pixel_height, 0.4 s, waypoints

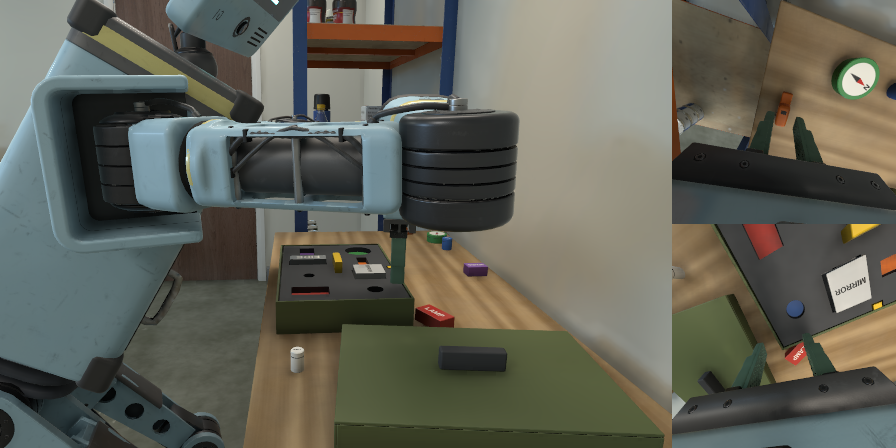R 100 242 709, 0 100 0, 13 0 99, 51. L 193 293 1304, 1 100 0, 15 0 -99, 28. Base. Camera 341, 0 23 97, 100 -1 0

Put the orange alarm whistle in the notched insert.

L401225025499499500500 B500500500
